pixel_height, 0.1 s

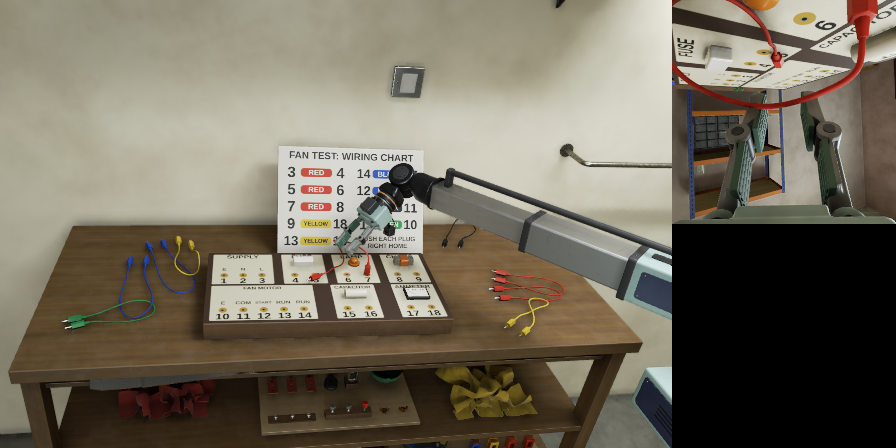R 94 760 1259, -61 60 -51, 64 0 -77, 28. Base. Camera 884, 4 49 87, 100 -9 0

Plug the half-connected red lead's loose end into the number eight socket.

R342245118499502502500 B500500500
